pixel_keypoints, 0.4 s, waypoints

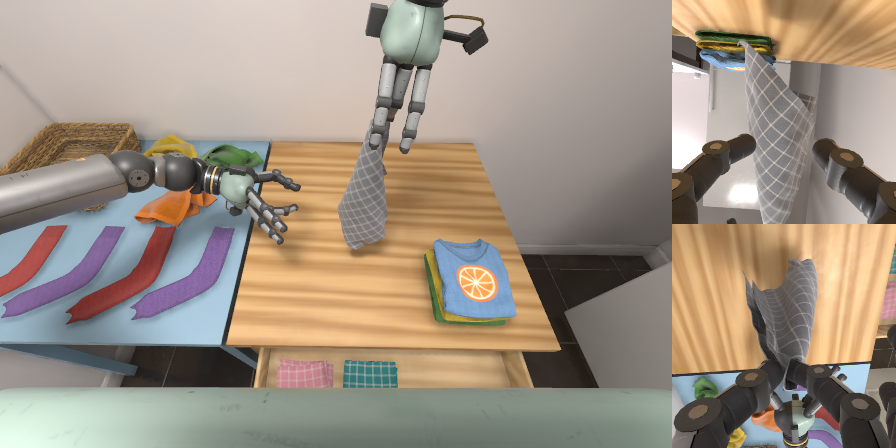R 80 -182 439, -14 57 81, -1 81 -58, 0, tips 0 -9 146, 23 78 145, 0 7 148, -23 78 145. L -98 -60 608, 95 19 24, 1 -81 59, 40, tips 0 30 145, 23 -103 129, 0 -28 147, -23 -102 129. Base. Head 0 54. Camera 1444, 0 -58 -82

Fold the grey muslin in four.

R576200500548323503549336497t500512495i500500500m500482492r500501500 L399440500456441503454476497t500500500i500501501m500500500r500500500 B500500500 E500500
